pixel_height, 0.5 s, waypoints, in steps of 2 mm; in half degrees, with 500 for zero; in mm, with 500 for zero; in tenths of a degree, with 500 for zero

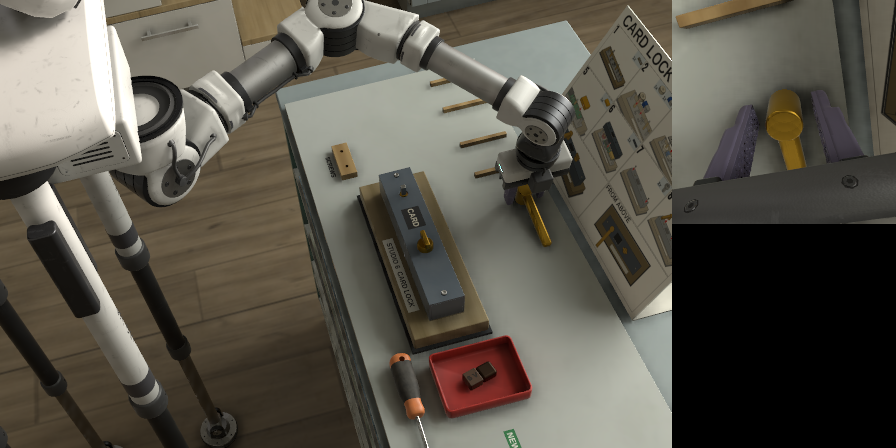R 217 1128 977, -5 98 20, 97 0 24, 44. Base. Camera 2013, -7 77 64, 100 10 0

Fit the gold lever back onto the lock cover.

R523193441500500500472 B499500500
